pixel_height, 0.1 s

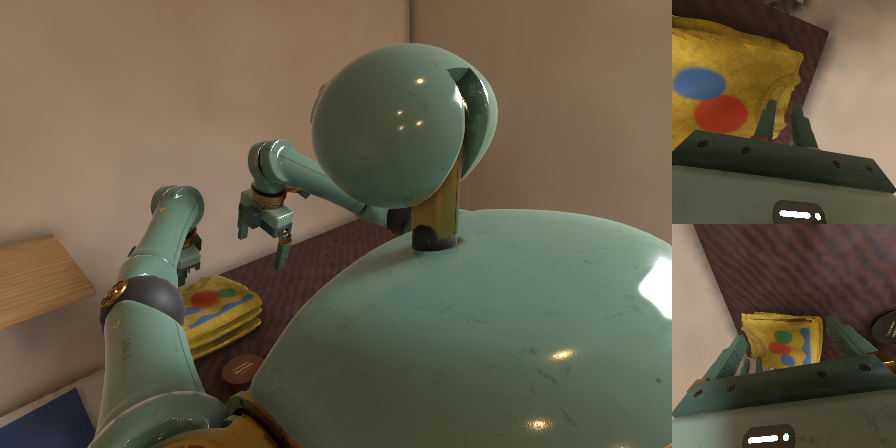R -183 324 754, -28 93 24, 71 37 -60, 110. L -376 379 754, -34 87 36, -59 -50 64, 22. Base. Camera 487, -2 35 94, 100 6 0

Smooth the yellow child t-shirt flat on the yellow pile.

R260247164500500500501 L183277103498505497500 B500500500
